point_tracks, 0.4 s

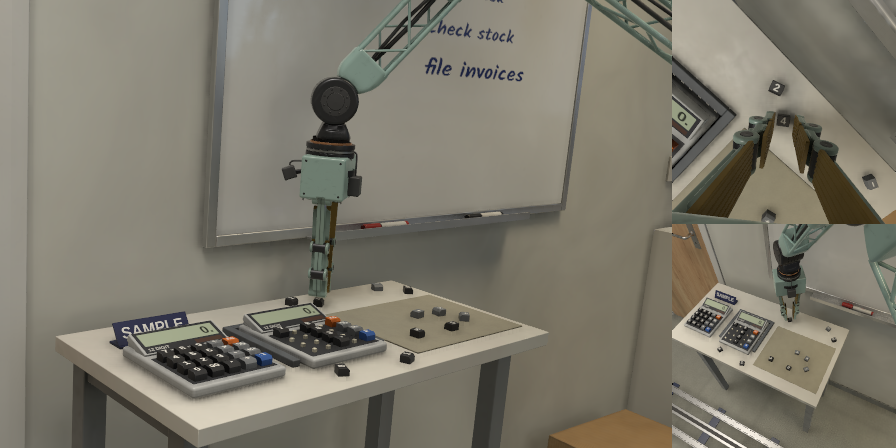R -30 108 1577, -8 98 18, 18 -17 97, 28. Base. Camera 1248, 8 -98 -19
0: (324.1, 217.9, 1.555)
1: (316.7, 283.6, 1.554)
2: (321.8, 277.6, 1.600)
base: (0.000, 0.000, 0.000)

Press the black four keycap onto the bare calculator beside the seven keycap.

0: (323.6, 226.9, 1.557)
1: (316.2, 292.5, 1.556)
2: (321.3, 286.3, 1.602)
